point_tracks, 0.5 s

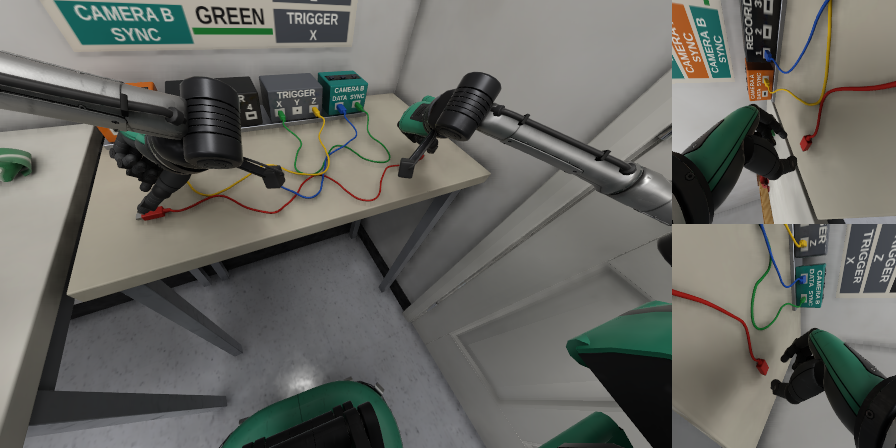R 196 -183 514, 50 14 86, -59 -67 45, 19, tips 15 23 124, 15 71 125, 6 43 74, -10 40 66, -22 39 60. L -289 -44 343, -71 62 32, 41 74 -53, 19, tips 15 -23 124, 15 -71 125, 6 -44 74, -10 -40 66, -21 -39 60. Base. Camera 1138, 10 -61 -79
0: (409.9, 113.5, 0.411)
1: (427.7, 147.0, 0.505)
2: (414.7, 138.4, 0.522)
3: (0.015, 0.023, 0.124)
4: (0.015, 0.071, 0.125)
5: (0.006, 0.043, 0.074)
6: (-0.010, 0.040, 0.066)
7: (-0.022, 0.039, 0.060)
10: (184.3, 135.0, 0.304)
11: (144.6, 202.8, 0.333)
12: (145.6, 185.4, 0.353)
13: (0.015, -0.023, 0.124)
14: (0.015, -0.071, 0.125)
15: (0.006, -0.044, 0.074)
16: (-0.010, -0.040, 0.066)
17: (-0.021, -0.039, 0.060)
base: (0.000, 0.000, 0.000)

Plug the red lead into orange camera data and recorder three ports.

0: (409.8, 113.4, 0.411)
1: (427.5, 146.8, 0.505)
2: (414.6, 138.3, 0.523)
4: (0.015, 0.070, 0.125)
7: (-0.021, 0.039, 0.060)
10: (184.2, 135.4, 0.306)
11: (144.7, 202.8, 0.334)
12: (145.7, 185.6, 0.355)
13: (0.015, -0.022, 0.124)
14: (0.015, -0.070, 0.125)
15: (0.006, -0.044, 0.075)
17: (-0.021, -0.039, 0.059)
